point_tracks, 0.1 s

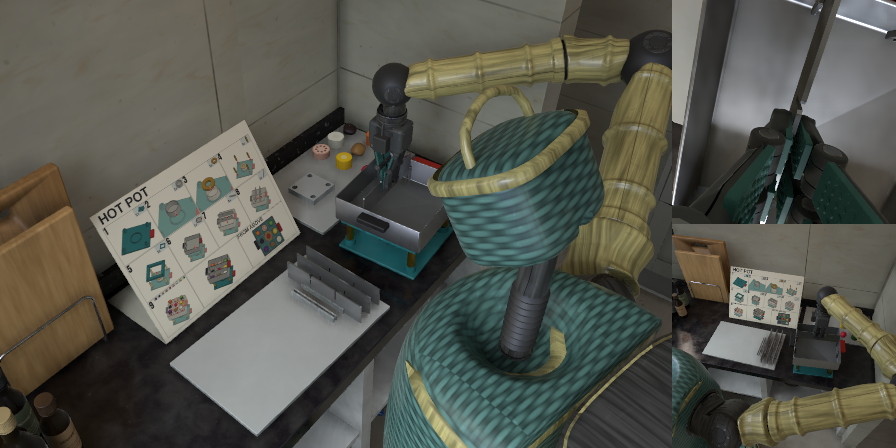R 116 -106 1533, 0 75 66, 83 37 -42, 3. Base. Camera 1121, -1 -74 -67
0: (389.9, 130.3, 1.453)
1: (382.7, 173.8, 1.538)
2: (391.5, 177.3, 1.528)
base: (0.000, 0.000, 0.000)

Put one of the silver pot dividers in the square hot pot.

0: (389.3, 134.9, 1.461)
1: (382.7, 178.2, 1.544)
2: (390.4, 181.2, 1.536)
